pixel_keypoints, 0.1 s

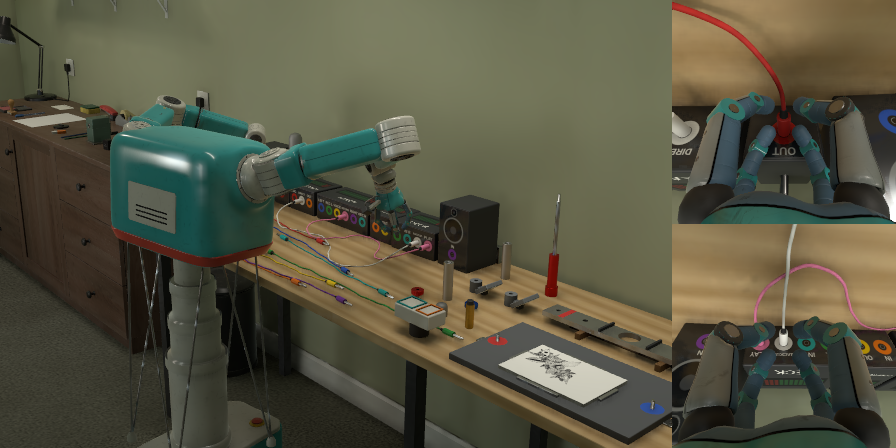R 166 9 2394, 24 83 50, 1 -52 85, 28, tips 0 -20 123, 20 0 123, 0 21 123, -21 0 124. L -211 -109 2934, 24 84 49, -97 17 18, 28, tips 0 21 123, 21 0 123, 0 -21 123, -21 0 123. Base. Camera 1611, 0 -95 -31

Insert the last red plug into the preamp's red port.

R550448500559511498558495501t500500500i500500500m500500500r499500500 L425397495429445495441442495t500500500i500500500m500500500r500500500 B500500500
